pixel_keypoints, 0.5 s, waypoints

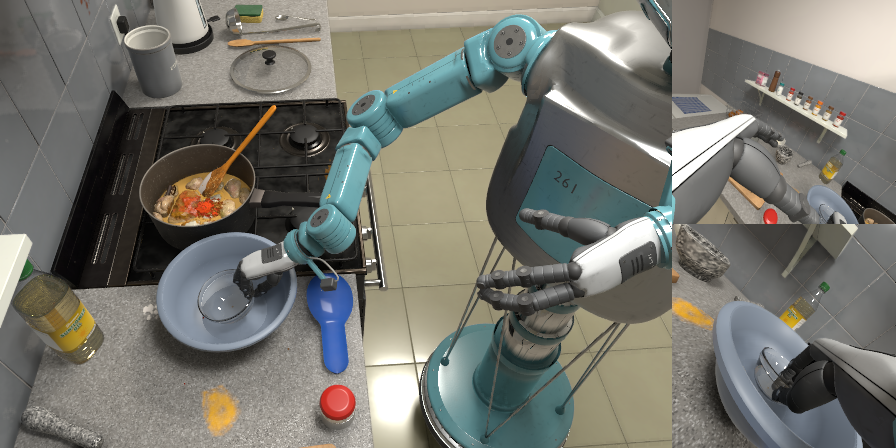R -161 135 1033, -28 63 72, -95 -9 -29, 0, tips 14 41 123, 20 52 125, 4 53 125. L 191 28 578, -75 -10 65, 55 -63 54, 96, tips 15 12 123, 21 -106 124, 4 -106 125. Camera 941, -1 -64 -77

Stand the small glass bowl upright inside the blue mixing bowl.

R430554512424607512412606510t507536478i499478488m501486492 L794561500
